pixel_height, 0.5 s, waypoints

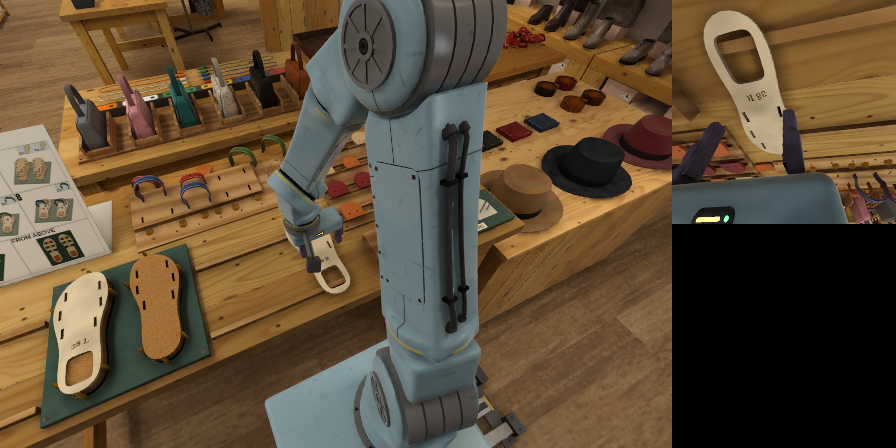R -64 562 396, 0 100 0, -88 0 -47, 72. Base. Camera 625, 0 77 64, 100 0 0

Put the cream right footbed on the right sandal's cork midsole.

R309256053500506500500 B500501500
